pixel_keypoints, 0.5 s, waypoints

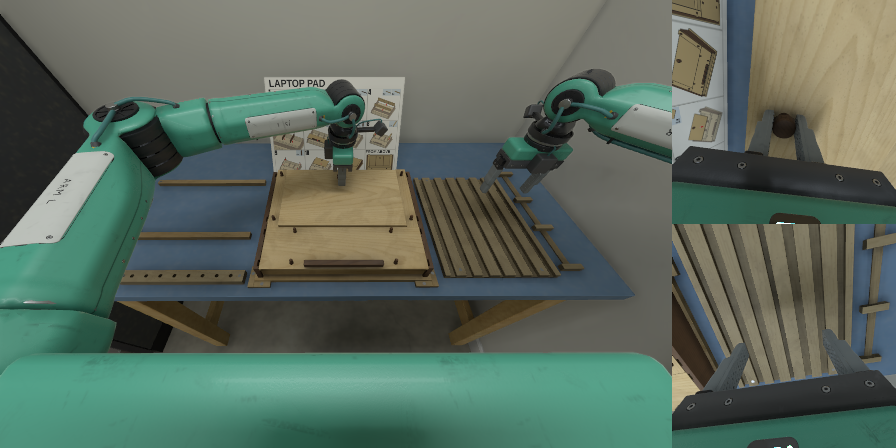R 416 -90 549, 0 62 79, 100 0 -1, 90. L 16 -132 636, 0 55 83, 0 83 -55, 25. Base. Head 0 52. Camera 505, 0 -62 -79

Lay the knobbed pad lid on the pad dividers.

R702378500 L506378511505435519505428497
